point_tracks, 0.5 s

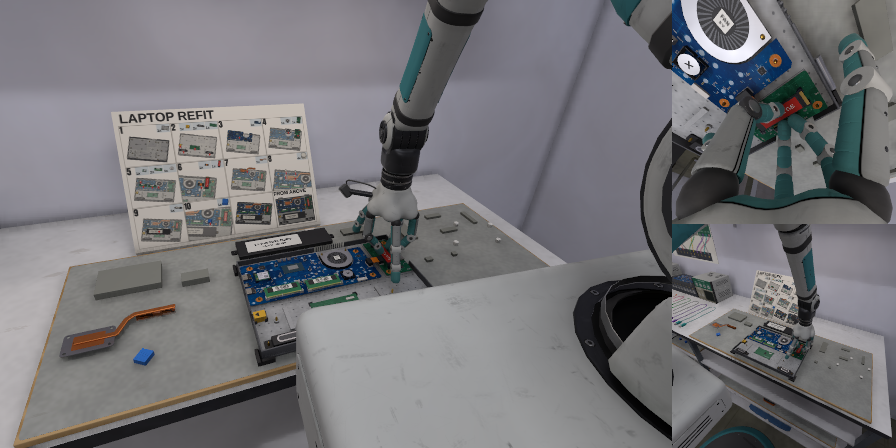R 107 50 803, -5 85 52, 93 -15 33, 11, tips 0 -13 146, 89 -29 145, 7 11 146, -7 11 145, -99 -32 141. Base. Camera 501, 5 -85 -52
0: (392.7, 196.4, 0.740)
1: (378.7, 247.7, 0.798)
2: (391.5, 245.3, 0.808)
3: (0.000, -0.013, 0.146)
4: (0.089, -0.029, 0.145)
5: (0.007, 0.011, 0.146)
6: (-0.007, 0.011, 0.145)
7: (-0.099, -0.032, 0.141)
base: (0.000, 0.000, 0.000)

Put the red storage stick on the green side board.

0: (393.5, 194.1, 0.737)
1: (377.5, 246.2, 0.794)
2: (395.9, 242.4, 0.808)
3: (0.000, -0.020, 0.146)
4: (0.110, -0.036, 0.131)
5: (0.011, 0.016, 0.147)
6: (-0.012, 0.016, 0.147)
7: (-0.112, -0.037, 0.129)
